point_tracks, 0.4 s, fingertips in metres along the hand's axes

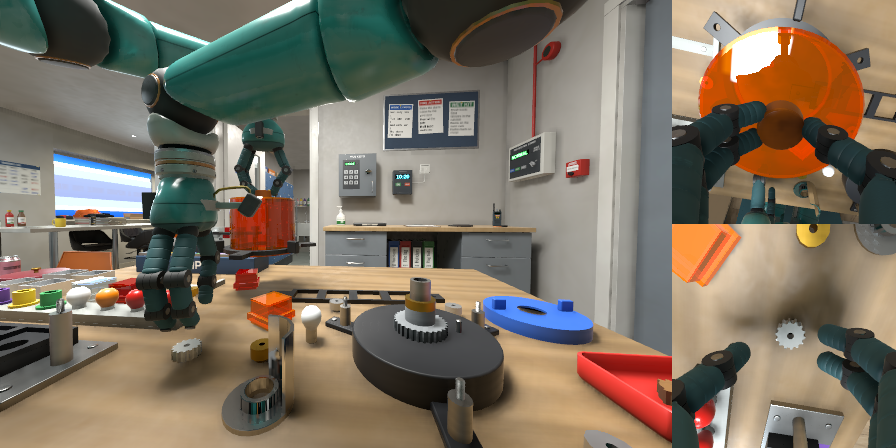R -172 95 271, 2 100 4, 15 4 -99, 49, tips 0 -34 145, 12 33 146, -12 33 147. L -158 -77 494, 0 100 3, 100 0 6, 25, tips 0 21 145, 12 -21 146, -12 -23 147. Base. Camera 163, 0 -100 -3
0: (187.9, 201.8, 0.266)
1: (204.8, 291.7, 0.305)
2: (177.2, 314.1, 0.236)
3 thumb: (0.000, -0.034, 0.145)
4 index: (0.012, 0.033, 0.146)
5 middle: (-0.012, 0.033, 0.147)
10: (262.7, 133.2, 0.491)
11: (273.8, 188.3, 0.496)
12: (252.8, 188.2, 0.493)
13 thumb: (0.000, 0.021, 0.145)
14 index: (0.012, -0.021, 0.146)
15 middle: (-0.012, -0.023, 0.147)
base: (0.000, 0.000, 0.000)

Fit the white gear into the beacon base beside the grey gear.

0: (186.8, 210.3, 0.266)
1: (203.3, 298.7, 0.306)
2: (175.9, 323.3, 0.237)
10: (262.9, 132.9, 0.491)
11: (270.5, 187.9, 0.495)
12: (256.5, 187.9, 0.493)
13 thumb: (0.000, 0.002, 0.137)
14 index: (0.012, -0.005, 0.141)
15 middle: (-0.012, -0.006, 0.141)
